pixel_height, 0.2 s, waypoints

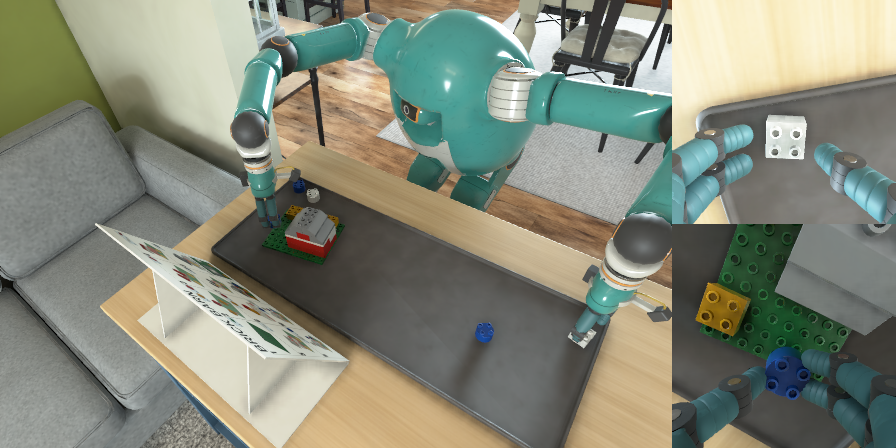R -208 709 712, 0 100 -3, 6 -3 -100, 21, tips 0 -19 145, 12 20 146, -12 19 146. L 393 725 406, 1 100 1, -76 1 -65, 43, tips 0 31 145, 12 -30 146, -12 -30 146. Base. Camera 775, -6 72 69, 100 8 0

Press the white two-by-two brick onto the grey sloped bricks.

R273221045500499499485t500531483i500473488m500474488 L584329035500500500501t500500500m500500500 B500500500
